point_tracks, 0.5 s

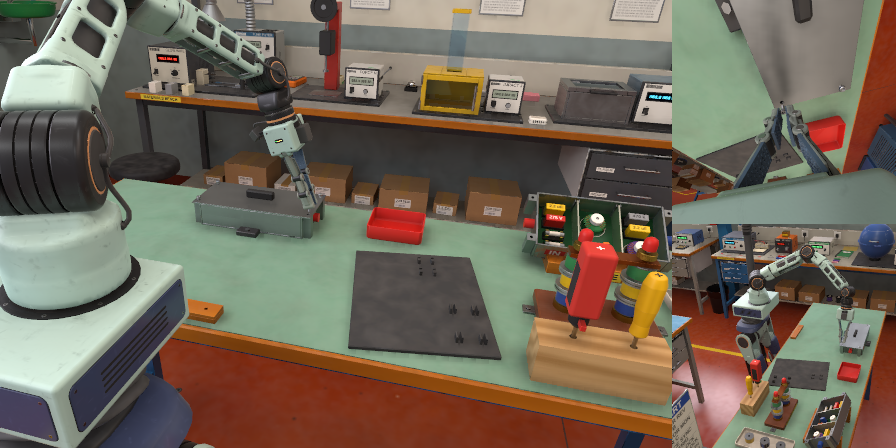R -62 -58 1127, 29 89 36, 25 -43 87, 9. Base. Camera 555, 3 -89 -45
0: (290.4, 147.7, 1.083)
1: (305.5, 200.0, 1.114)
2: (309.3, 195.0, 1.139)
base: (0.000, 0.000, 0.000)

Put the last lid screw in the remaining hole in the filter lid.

0: (289.9, 154.3, 1.090)
1: (305.5, 205.3, 1.125)
2: (308.1, 201.8, 1.142)
